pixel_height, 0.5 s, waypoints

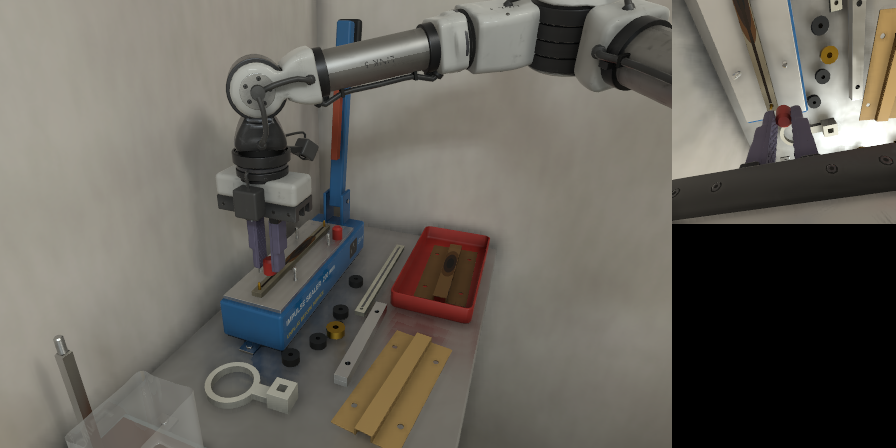R -90 299 519, 0 100 0, 92 0 -38, 17. Base. Camera 428, 0 43 90, 100 0 0

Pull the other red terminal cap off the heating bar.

R280284089500500500492 B500500500
